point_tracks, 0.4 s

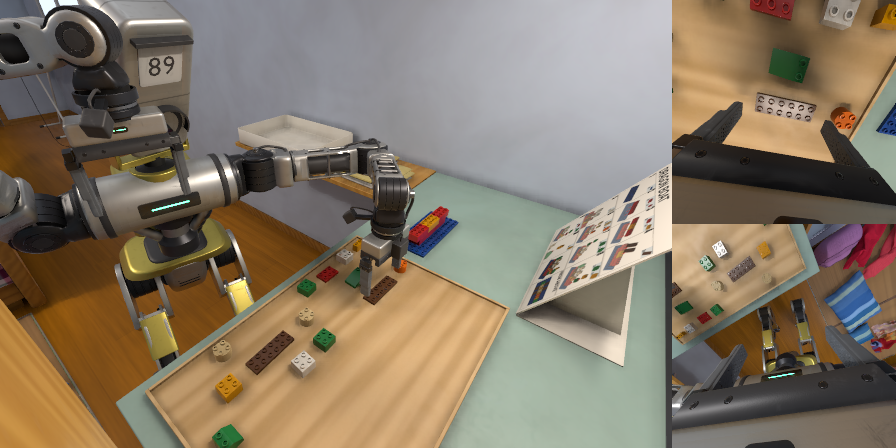R -291 -43 496, -1 83 56, -83 30 -47, 110. L 103 116 740, -1 83 55, 66 -41 63, 110. Base. Camera 563, 1 -83 -56
0: (112.9, 113.8, 0.429)
1: (186.7, 184.1, 0.526)
2: (90.9, 206.8, 0.465)
10: (385.8, 230.8, 0.673)
11: (396.4, 260.6, 0.780)
12: (363.2, 290.2, 0.699)
base: (0.000, 0.000, 0.000)

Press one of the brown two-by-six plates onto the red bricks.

0: (112.9, 113.9, 0.429)
1: (186.8, 184.2, 0.526)
2: (91.0, 206.9, 0.465)
10: (385.4, 242.8, 0.690)
11: (395.7, 270.1, 0.798)
12: (363.6, 300.3, 0.716)
